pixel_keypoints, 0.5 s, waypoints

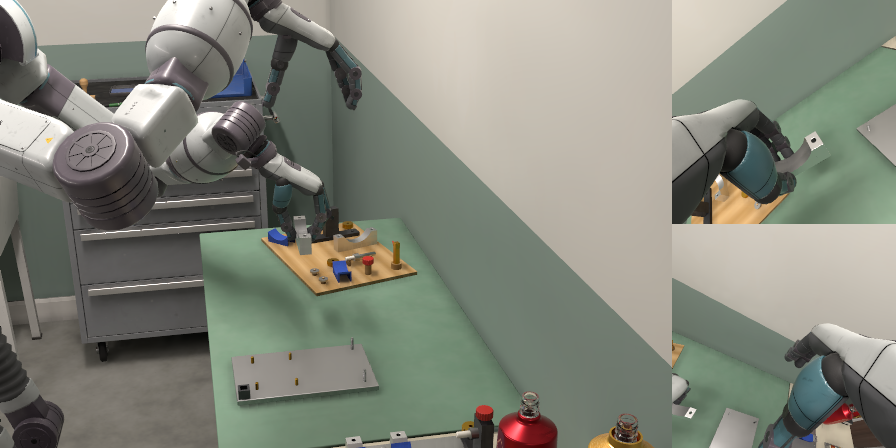R -45 -221 1550, 1 93 37, 100 -2 3, 119, tips 21 -14 152, 30 130 154, 6 130 155. L -72 15 1843, 1 92 39, -99 7 -13, 19, tips 22 -39 153, 34 -78 154, 9 -78 154. Camera 892, -2 -93 -37

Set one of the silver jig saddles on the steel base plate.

R472207500434312500513309500 L454513415449600417462599416t502480493i499510497m499509496
